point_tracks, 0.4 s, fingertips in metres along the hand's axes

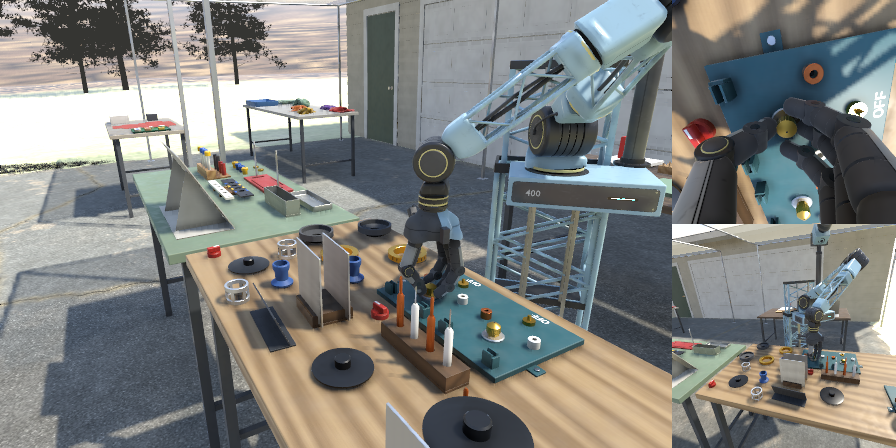R 204 132 993, 3 94 34, 97 -11 22, 22, tips 0 -20 176, 30 8 174, 0 25 179, -30 6 174. Base. Camera 1362, -3 -94 -33
0: (430.8, 232.1, 0.952)
1: (419.8, 284.8, 0.988)
2: (437.4, 282.0, 0.997)
3 thumb: (0.000, -0.020, 0.176)
4 index: (0.030, 0.008, 0.174)
5 middle: (0.000, 0.025, 0.179)
6 ring: (-0.030, 0.006, 0.174)
base: (0.000, 0.000, 0.000)

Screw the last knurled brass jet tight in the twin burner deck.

0: (430.8, 232.0, 0.952)
1: (416.2, 285.2, 0.986)
2: (440.8, 281.5, 0.999)
3 thumb: (0.000, -0.031, 0.175)
4 index: (0.030, 0.023, 0.177)
5 middle: (0.000, 0.031, 0.178)
6 ring: (-0.030, 0.023, 0.177)
